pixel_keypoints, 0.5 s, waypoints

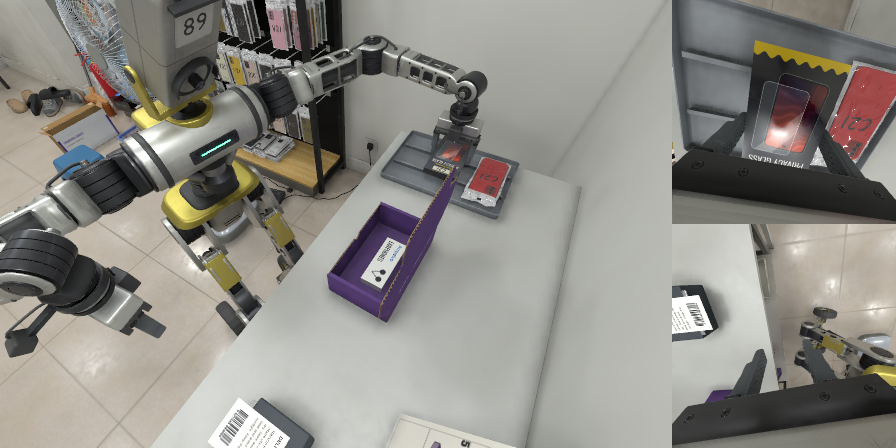R -319 164 529, 9 58 81, -90 -29 31, 51. L 341 -206 946, 5 62 78, 85 39 -36, 94. Base. Camera 702, -4 -62 -78

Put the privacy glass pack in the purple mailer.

R257602500 L595355396605422407569403407 B500500500
